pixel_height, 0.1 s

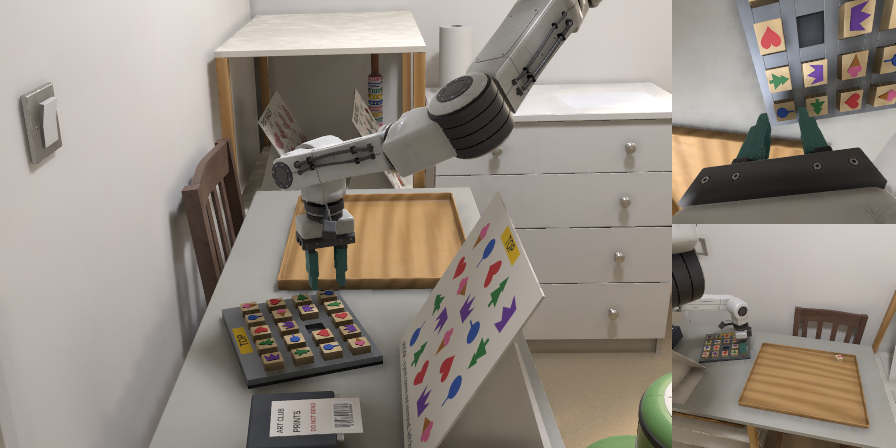R -36 604 1302, 0 100 1, -96 0 -29, 40. Base. Camera 660, -1 36 93, 100 3 0

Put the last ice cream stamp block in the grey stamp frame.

R323253095500500500500 B500500500
